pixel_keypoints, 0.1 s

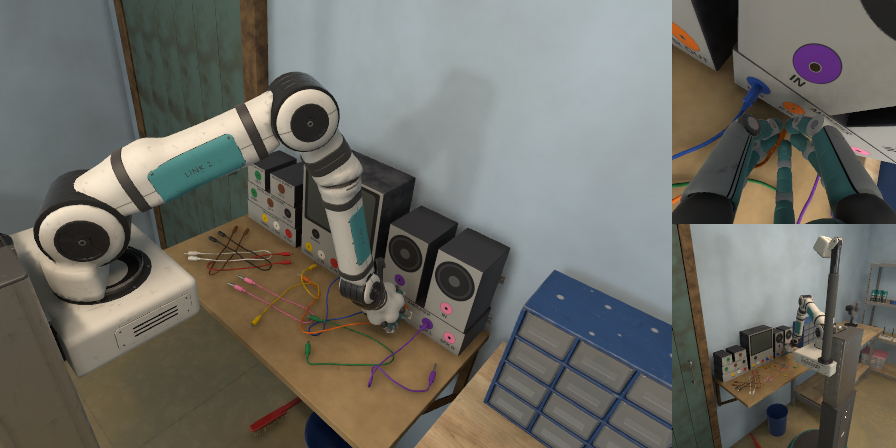R 152 231 1124, 41 41 82, 49 65 -57, 16, tips 0 -16 147, 15 -4 146, 9 13 147, -9 14 147, -15 -6 147. Base. Camera 853, 7 -83 -55

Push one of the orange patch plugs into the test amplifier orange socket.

R545620498553630501562649496i500499500m500500500r496468482l514527483
